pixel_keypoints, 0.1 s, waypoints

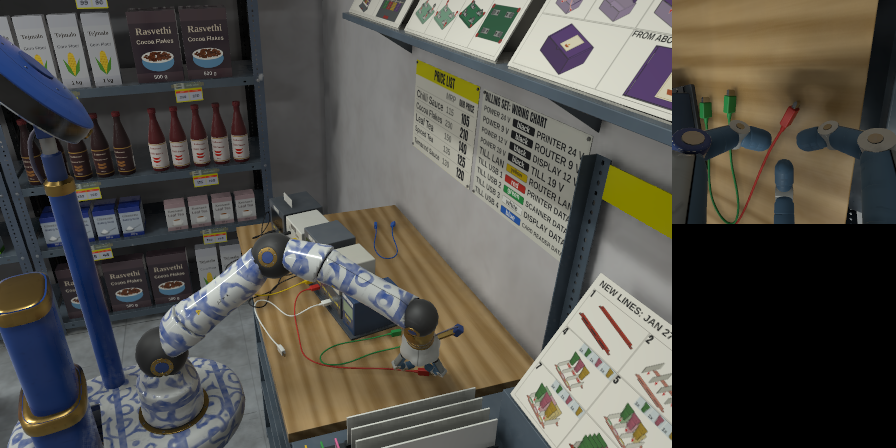R 201 330 1268, 13 57 81, -21 82 -54, 27, tips 0 -21 132, 18 11 132, -19 11 133. Base. Camera 1790, -2 -89 -46

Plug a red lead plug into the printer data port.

R584675500584693499583716502t500500500i501500500m500500500 B500500500
